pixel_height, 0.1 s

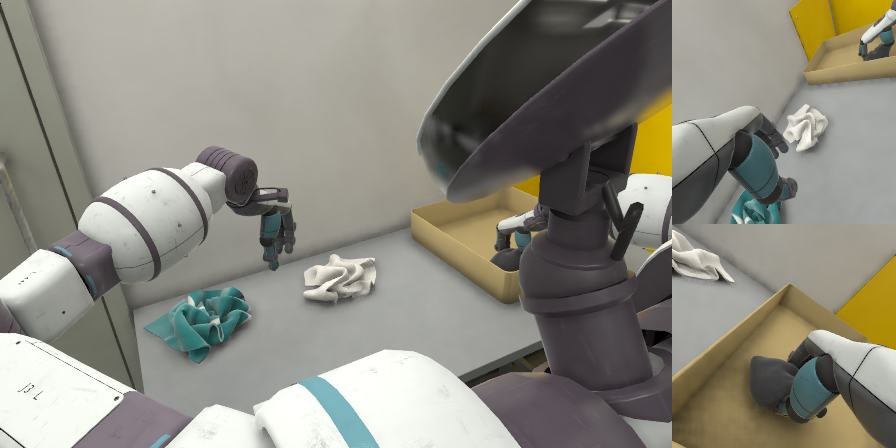R 398 678 1084, -1 100 -1, -42 0 91, 19, tips 21 35 153, 30 73 155, 6 75 154. L -161 494 896, 0 100 1, -26 1 -97, 45, tips 21 -25 153, 30 -91 154, 6 -91 154. Base. Camera 704, -4 44 90, 100 8 0

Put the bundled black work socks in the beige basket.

R512263026500500500502t500498501i500504501m500503501 L278252211500500500499t500500500i500500500m500500500 B500500500
